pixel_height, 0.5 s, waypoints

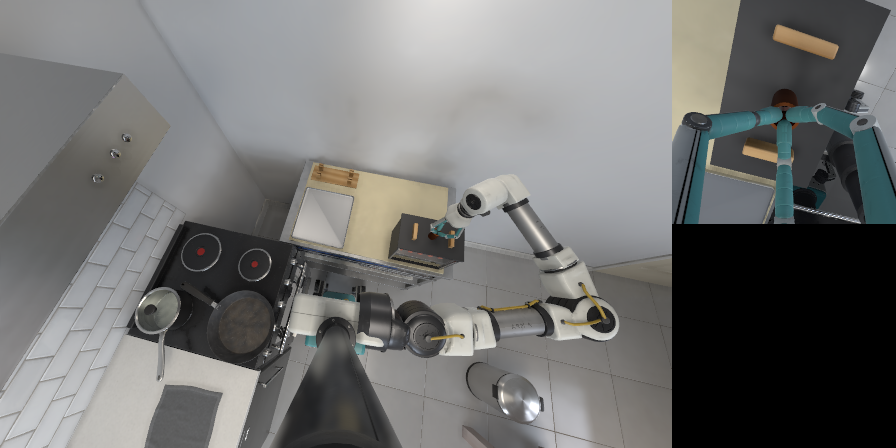R 399 834 294, 0 100 1, -43 1 -90, 4, tips 0 -9 199, 7 5 200, -7 4 201. Camera 1132, 0 93 36, 100 0 0

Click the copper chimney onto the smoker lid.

R441228327499500500520t500497501i505502501m492505501
